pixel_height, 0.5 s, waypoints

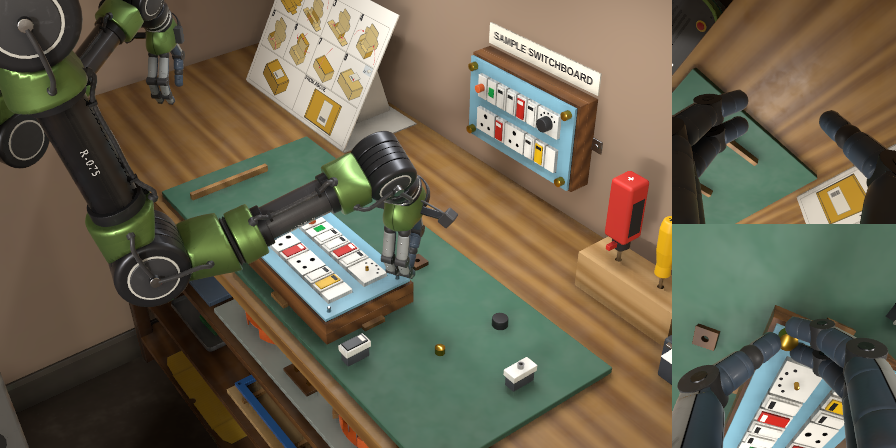R 60 909 1133, 0 100 -1, -46 -1 -89, 4, tips 0 -11 145, 12 10 147, -12 11 147. L -378 840 1644, 0 100 0, 23 0 97, 56, tips 0 37 146, 12 -36 146, -12 -36 147. Base. Camera 1006, -3 59 81, 100 6 0

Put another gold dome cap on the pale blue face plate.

R397259097501498501496t500510496i500491497m500490496 L171087166500500500501t500500500i500500500m500500500 B500500500
